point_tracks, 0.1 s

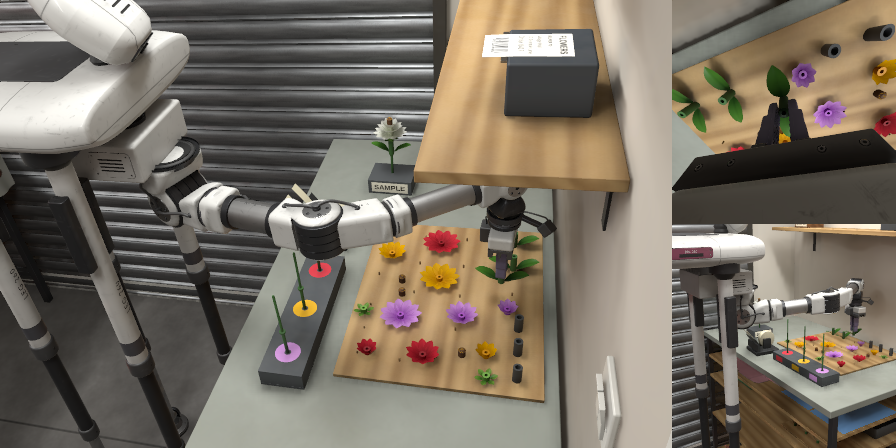R 344 93 1330, 11 80 59, -33 59 -74, 14. Base. Camera 997, -10 -80 -60
0: (503.4, 221.9, 1.258)
1: (501.8, 262.8, 1.342)
2: (499.6, 273.3, 1.317)
base: (0.000, 0.000, 0.000)

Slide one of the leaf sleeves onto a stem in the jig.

0: (479.1, 221.2, 1.236)
1: (479.7, 263.4, 1.318)
2: (474.8, 272.5, 1.297)
